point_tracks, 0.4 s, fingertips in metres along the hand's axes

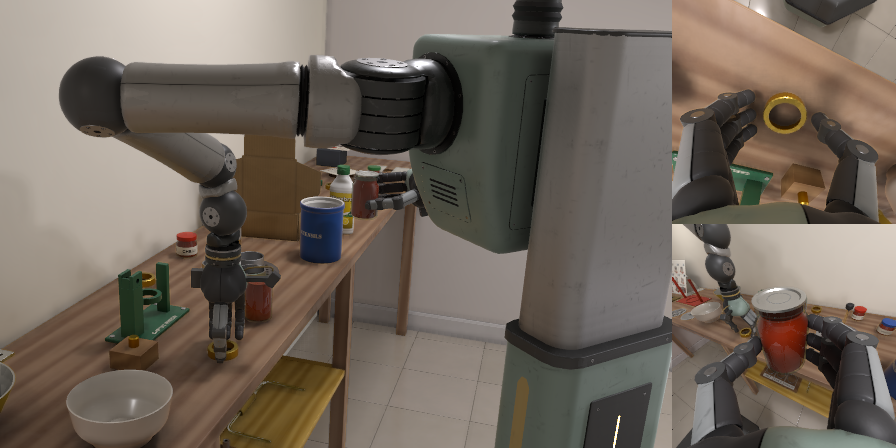R 65 -48 1409, -97 21 -14, -20 -30 93, 47, tips 0 -33 144, 23 32 147, 0 32 147, -23 32 147. L -195 203 1242, -4 96 29, 3 29 -96, 65, tips 0 42 145, 23 -41 147, 0 -40 147, -23 -40 146. Base. Camera 590, 4 -95 -29
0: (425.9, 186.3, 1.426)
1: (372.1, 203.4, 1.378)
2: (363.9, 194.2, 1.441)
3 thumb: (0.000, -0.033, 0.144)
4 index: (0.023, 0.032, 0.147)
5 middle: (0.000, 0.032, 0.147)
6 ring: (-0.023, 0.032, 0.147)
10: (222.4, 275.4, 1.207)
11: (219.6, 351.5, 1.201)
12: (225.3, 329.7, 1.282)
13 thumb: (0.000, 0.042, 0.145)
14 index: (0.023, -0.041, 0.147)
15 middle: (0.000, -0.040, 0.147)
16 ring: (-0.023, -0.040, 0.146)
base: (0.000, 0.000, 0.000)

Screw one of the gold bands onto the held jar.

0: (426.0, 185.9, 1.425)
1: (371.3, 202.0, 1.384)
2: (364.8, 194.9, 1.433)
3 thumb: (0.000, -0.001, 0.133)
4 index: (0.023, 0.014, 0.142)
5 middle: (0.000, 0.013, 0.142)
6 ring: (-0.023, 0.014, 0.142)
10: (222.6, 278.1, 1.209)
11: (219.8, 354.3, 1.202)
12: (225.6, 331.9, 1.285)
13 thumb: (0.000, 0.043, 0.145)
16 ring: (-0.023, -0.041, 0.147)
